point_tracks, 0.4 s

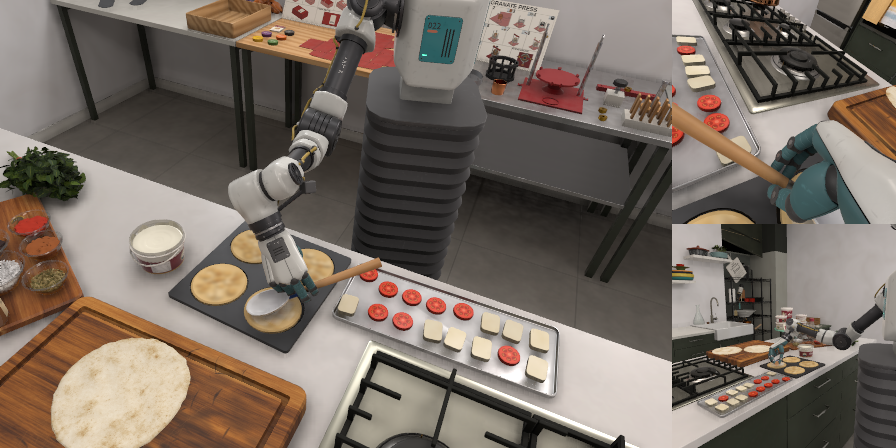R -57 130 938, 28 65 70, 31 63 -71, 11, tips 16 32 124, 24 59 125, 6 58 125, -10 43 56, -22 42 51. Base. Camera 758, 6 -76 -64
0: (285.6, 251.0, 0.854)
1: (304.5, 281.7, 0.949)
2: (308.7, 293.0, 0.927)
3: (0.016, 0.032, 0.124)
4: (0.024, 0.059, 0.125)
5: (0.006, 0.058, 0.125)
6: (-0.010, 0.043, 0.056)
7: (-0.022, 0.042, 0.051)
base: (0.000, 0.000, 0.000)

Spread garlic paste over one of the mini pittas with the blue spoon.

0: (309.3, 256.4, 0.846)
1: (326.7, 289.1, 0.937)
2: (329.7, 296.5, 0.923)
3: (0.019, 0.057, 0.115)
4: (0.021, 0.046, 0.120)
5: (0.006, 0.048, 0.120)
7: (-0.021, 0.041, 0.051)
